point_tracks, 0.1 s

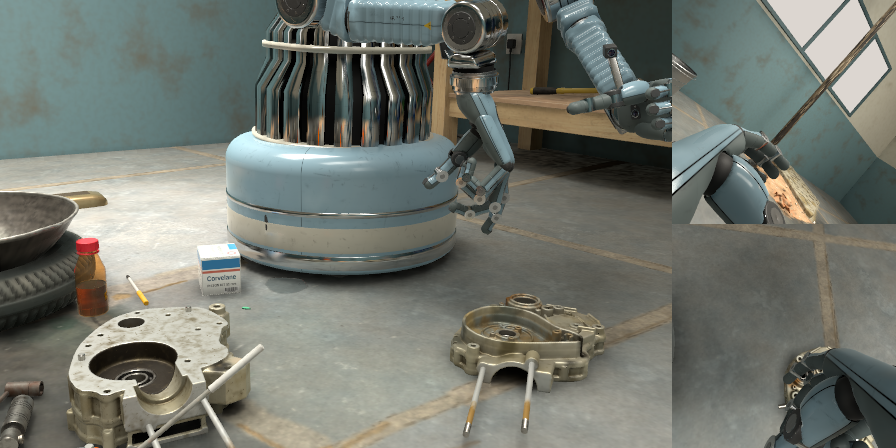R 170 -42 994, -70 66 27, 72 65 25, 66, tips 20 55 131, 26 171 121, 7 103 128, -9 63 72, -21 61 63. L 354 -152 852, -92 19 -34, -37 -10 93, 108, tips 16 -23 126, 25 -155 127, 7 -155 127, -11 -156 122, -28 -156 103. Camera 418, 1 -97 -26
0: (512.7, 137.5, 0.962)
1: (430.5, 174.9, 0.983)
2: (469.7, 213.3, 1.005)
3: (0.020, 0.055, 0.131)
4: (0.026, 0.171, 0.121)
5: (0.007, 0.103, 0.128)
6: (-0.009, 0.063, 0.072)
7: (-0.021, 0.061, 0.063)
10: (684.5, 91.5, 0.893)
11: (578.8, 106.6, 0.911)
12: (655.1, 99.5, 0.793)
13: (0.016, -0.023, 0.126)
14: (0.025, -0.155, 0.127)
15: (0.007, -0.155, 0.127)
16: (-0.011, -0.156, 0.122)
17: (-0.028, -0.156, 0.103)

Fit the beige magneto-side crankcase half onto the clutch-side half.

0: (516.3, 142.1, 0.959)
1: (439.5, 187.9, 0.999)
2: (485.2, 222.8, 1.002)
3: (0.020, 0.054, 0.131)
7: (-0.020, 0.060, 0.062)
